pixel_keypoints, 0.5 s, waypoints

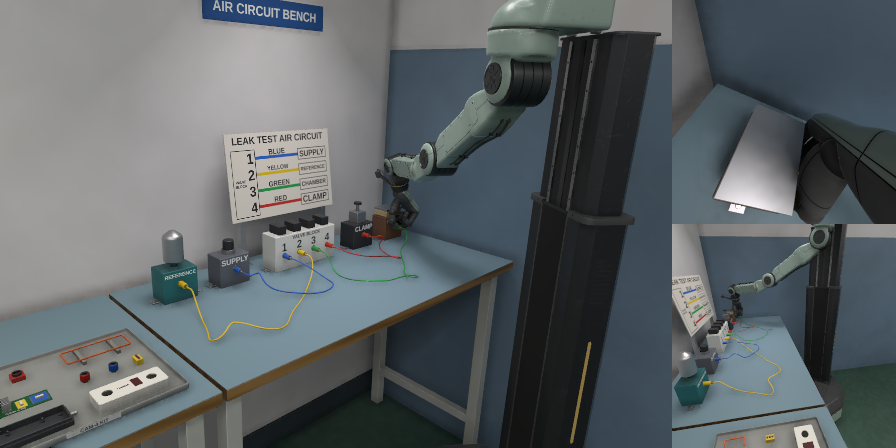R 226 20 1948, -35 93 15, 81 22 54, 0, tips 14 46 126, 24 70 131, 8 54 76, -14 51 68. Base. Camera 1413, 3 -96 -28

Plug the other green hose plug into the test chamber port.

R570464500556505498562508502t513526483i506471480m500500500r500500500 B500500501
